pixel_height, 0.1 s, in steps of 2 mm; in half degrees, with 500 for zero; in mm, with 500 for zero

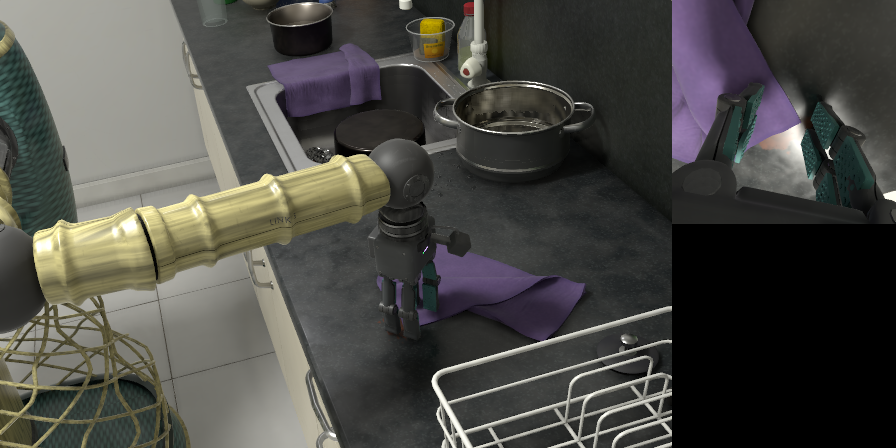R 32 753 921, 2 100 6, -50 6 -86, 50. Camera 1677, -5 54 84, 100 10 0

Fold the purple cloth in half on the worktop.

R410309462
